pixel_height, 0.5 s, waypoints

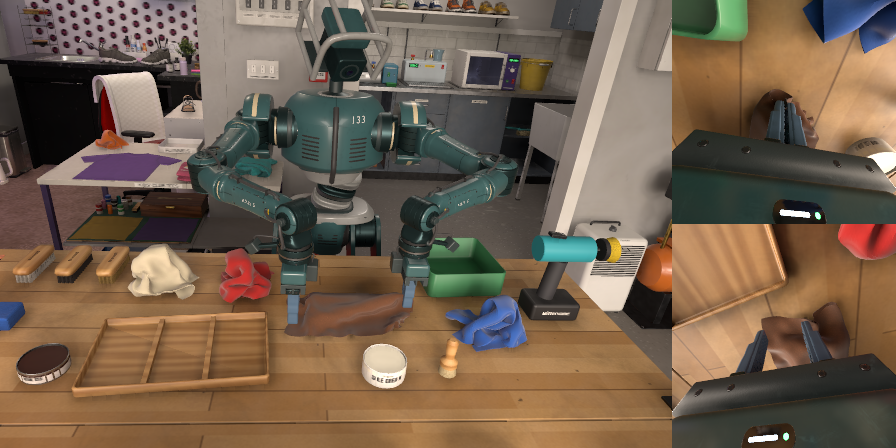R -56 562 778, -1 100 1, -3 -1 100, 48. L 187 571 840, 0 100 1, 3 1 -100, 3. Base. Camera 604, 2 43 90, 100 -6 0

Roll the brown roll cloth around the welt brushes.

R293311036500500500500 L406299033500500500497 B500500500
